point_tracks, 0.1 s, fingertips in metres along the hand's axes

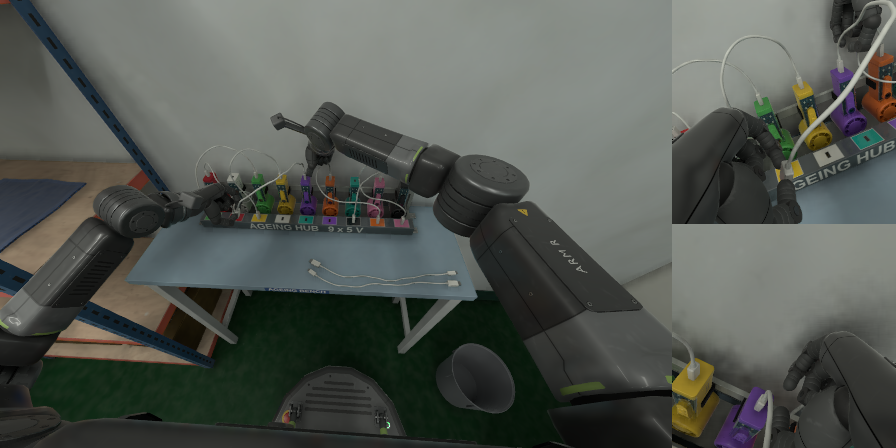R -78 -160 669, -26 62 74, 5 -76 65, 8, tips 17 31 107, 18 63 108, 6 43 74, -10 40 66, -21 39 60. L -251 -24 576, 37 46 80, -5 87 -48, 4, tips 18 -34 106, 19 -60 108, 7 -45 62, -10 -42 56, -22 -41 51. Base. Camera 580, 0 -65 -76
0: (316.7, 132.6, 0.580)
1: (308.3, 172.4, 0.660)
2: (309.5, 166.8, 0.678)
3 thumb: (0.017, 0.031, 0.107)
4 index: (0.018, 0.063, 0.108)
5 middle: (0.006, 0.043, 0.074)
6 ring: (-0.010, 0.040, 0.066)
7 little: (-0.021, 0.039, 0.060)
10: (196.9, 185.8, 0.480)
11: (236.2, 217.7, 0.570)
12: (238.7, 209.7, 0.582)
13 thumb: (0.018, -0.034, 0.106)
14 index: (0.019, -0.060, 0.108)
15 middle: (0.007, -0.045, 0.062)
16 ring: (-0.010, -0.042, 0.056)
17 little: (-0.022, -0.041, 0.051)
base: (0.000, 0.000, 0.000)

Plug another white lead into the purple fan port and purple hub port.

0: (316.5, 135.3, 0.564)
1: (307.8, 176.0, 0.643)
2: (309.1, 169.8, 0.662)
3 thumb: (0.017, 0.028, 0.107)
4 index: (0.018, 0.065, 0.108)
10: (204.2, 190.2, 0.477)
11: (243.2, 220.8, 0.568)
12: (245.1, 214.1, 0.577)
13 thumb: (0.018, -0.042, 0.102)
14 index: (0.019, -0.052, 0.103)
15 middle: (0.007, -0.046, 0.062)
16 ring: (-0.010, -0.043, 0.056)
17 little: (-0.021, -0.040, 0.052)
